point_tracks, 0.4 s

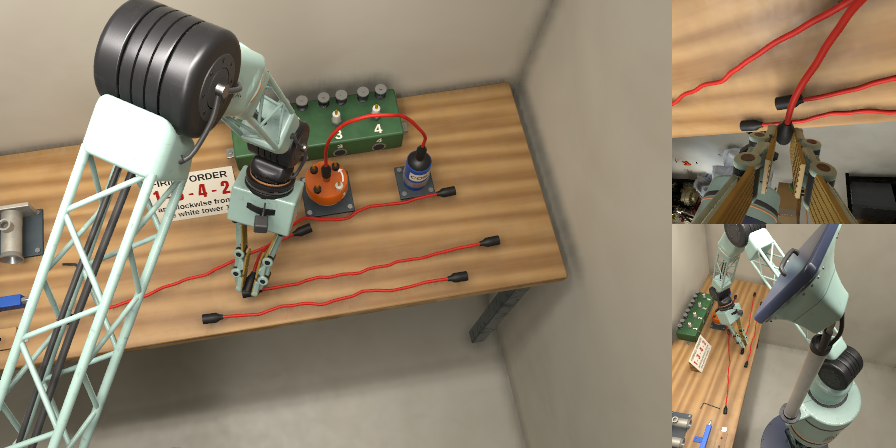R -173 114 1408, -22 78 59, 96 28 -1, 19. Base. Camera 1438, 0 -37 -93
0: (258.1, 233.7, 1.338)
1: (239.6, 276.9, 1.409)
2: (258.2, 282.3, 1.408)
base: (0.000, 0.000, 0.000)

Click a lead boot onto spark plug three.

0: (257.6, 189.1, 1.309)
1: (245.5, 235.0, 1.385)
2: (255.5, 234.7, 1.391)
